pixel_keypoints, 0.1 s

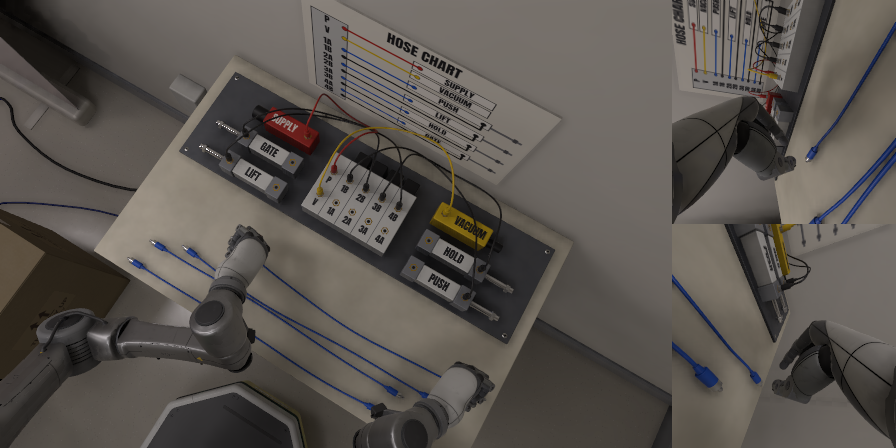R 265 321 976, 59 40 70, 47 -88 10, 9, tips 16 32 134, 17 69 135, 7 47 80, -11 43 72. L -196 39 1044, -41 -29 86, -67 74 -7, 10, tips 16 -32 134, 16 -69 135, 7 -47 80, -11 -43 71. Base. Camera 1087, 0 -23 -97

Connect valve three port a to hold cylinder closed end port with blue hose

R610731505635759503641742502t500502500i500499500m500500500r500500500 L421559505399533503406520503t500499500i500502500m500500500r500500500
